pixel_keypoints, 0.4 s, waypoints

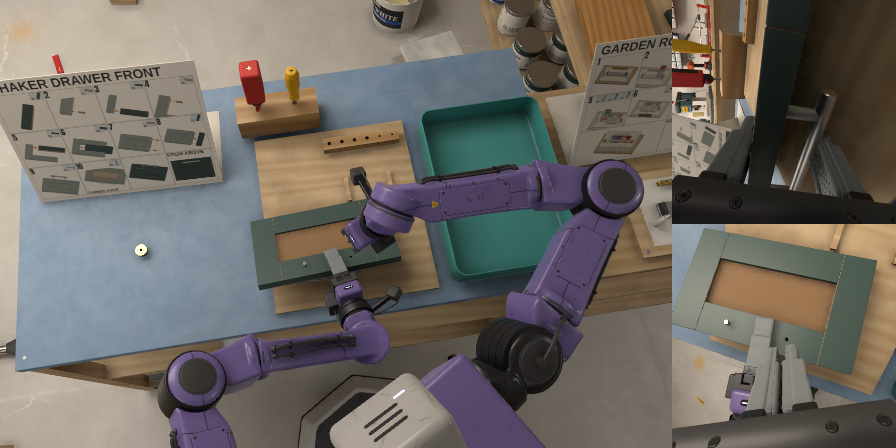R 42 30 1080, -23 27 93, 81 -49 34, 6. L -5 87 1189, -31 -64 70, 10 71 70, 55. Base. Camera 2066, 0 -34 -94

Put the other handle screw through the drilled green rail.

R529504556508533551516526549 L515623499497567488496552511 B500500500
